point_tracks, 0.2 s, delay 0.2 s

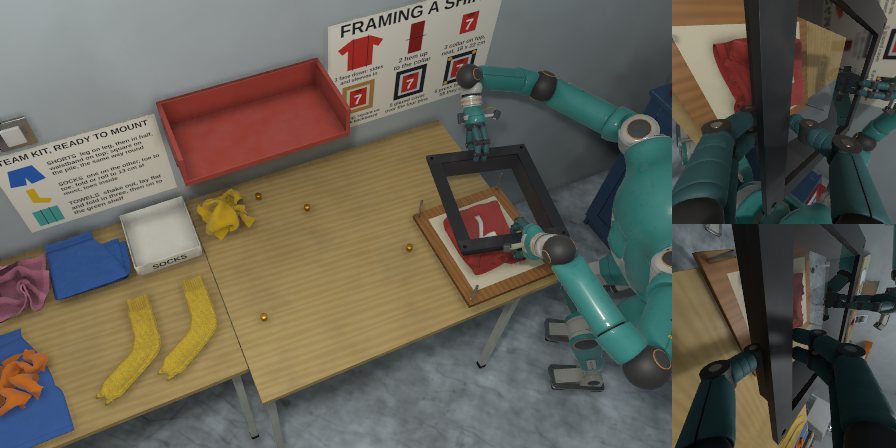R 413 -195 1777, 13 99 7, 17 5 -98, 15, tips 0 -17 144, 12 15 145, -12 14 145. L 471 31 1611, -15 -13 98, -10 -98 -14, 13, tips 0 13 144, 12 -17 146, -12 -17 147. Base. Camera 1491, 1 -59 -81
0: (472.1, 115.0, 1.769)
1: (474.2, 156.5, 1.794)
2: (478.9, 155.8, 1.760)
3: (0.000, -0.017, 0.144)
4: (0.012, 0.015, 0.145)
5: (-0.012, 0.014, 0.145)
10: (534.4, 241.8, 1.493)
11: (512.6, 228.6, 1.609)
12: (513.4, 240.7, 1.613)
13: (0.000, 0.013, 0.144)
14: (0.012, -0.017, 0.146)
15: (-0.012, -0.017, 0.147)
base: (0.000, 0.000, 0.000)

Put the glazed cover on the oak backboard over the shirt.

0: (465.4, 122.9, 1.751)
1: (471.4, 164.1, 1.772)
2: (474.5, 163.8, 1.752)
3: (0.000, -0.005, 0.140)
4: (0.012, 0.006, 0.142)
5: (-0.012, 0.003, 0.141)
10: (544.1, 246.7, 1.487)
11: (518.5, 236.3, 1.602)
12: (519.6, 243.8, 1.605)
13: (0.000, 0.000, 0.138)
14: (0.012, -0.003, 0.140)
15: (-0.012, -0.006, 0.143)
